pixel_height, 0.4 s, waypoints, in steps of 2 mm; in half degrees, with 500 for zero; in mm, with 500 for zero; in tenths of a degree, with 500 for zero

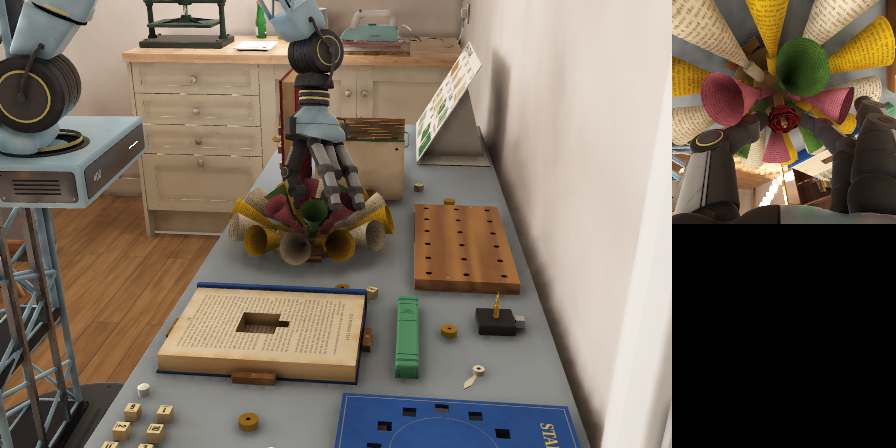R -50 466 1252, -4 95 -31, 69 -20 -69, 40, tips 0 -33 176, 30 100 175, 0 30 178, -30 99 175. Base. Camera 1379, 0 38 92, 100 0 0

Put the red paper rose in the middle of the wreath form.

R310197457500500500501t500499500i500500500m500501500r500500500 B500500500
